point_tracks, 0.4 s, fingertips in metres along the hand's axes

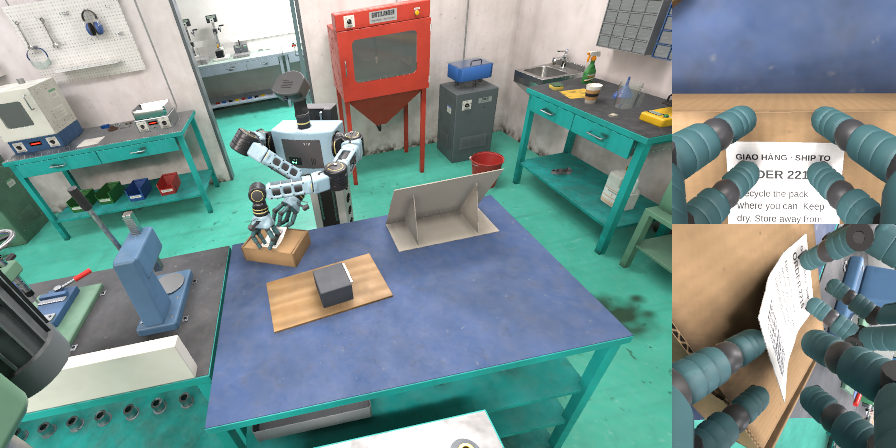R -240 1 1474, -50 84 -19, -43 -44 -79, 18, tips 19 -17 131, 19 17 131, -19 17 131, -19 -17 131. L -277 80 1398, 7 89 45, -94 -10 34, 29, tips 18 23 131, 19 -23 131, -19 -23 131, -19 22 131. Base. Camera 936, -13 -80 -58
0: (293.1, 199.8, 1.497)
1: (280.7, 225.3, 1.489)
2: (275.6, 221.3, 1.458)
3 thumb: (0.019, -0.017, 0.131)
4 index: (0.019, 0.017, 0.131)
5 middle: (-0.019, 0.017, 0.131)
6 ring: (-0.019, -0.017, 0.131)
10: (261.1, 216.0, 1.344)
11: (260.7, 242.2, 1.406)
12: (271.4, 243.6, 1.390)
13 thumb: (0.018, 0.023, 0.131)
14 index: (0.019, -0.023, 0.131)
15 middle: (-0.019, -0.023, 0.131)
16 ring: (-0.019, 0.022, 0.131)
base: (0.000, 0.000, 0.000)

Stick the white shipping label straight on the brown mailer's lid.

0: (294.2, 199.9, 1.494)
1: (281.0, 225.1, 1.489)
2: (275.8, 221.0, 1.460)
5 middle: (-0.019, 0.017, 0.130)
10: (262.0, 218.3, 1.352)
11: (261.5, 244.5, 1.413)
12: (272.2, 245.8, 1.396)
15 middle: (-0.019, -0.024, 0.132)
16 ring: (-0.019, 0.023, 0.131)
